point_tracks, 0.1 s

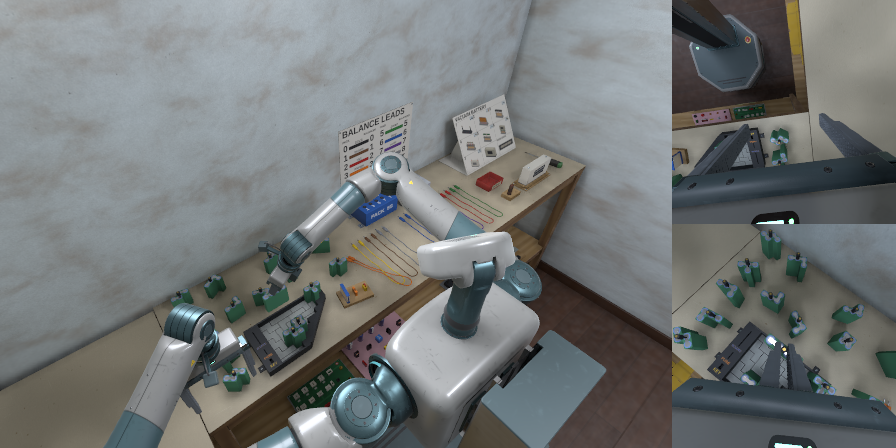R -198 209 1173, -36 57 74, 39 -63 67, 11. L -258 381 850, 5 75 66, -80 43 -43, 128. Base. Camera 1093, -5 -75 -66
0: (282.9, 270.3, 1.084)
1: (271.1, 291.6, 1.163)
2: (275.9, 284.4, 1.184)
10: (209.9, 361.2, 0.770)
11: (193.6, 407.2, 0.818)
12: (252.5, 367.7, 0.881)
base: (0.000, 0.000, 0.000)

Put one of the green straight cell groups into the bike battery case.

0: (283.7, 272.2, 1.090)
1: (272.7, 292.0, 1.172)
2: (275.8, 287.4, 1.185)
10: (210.1, 361.2, 0.770)
11: (193.6, 407.1, 0.818)
12: (252.6, 367.7, 0.881)
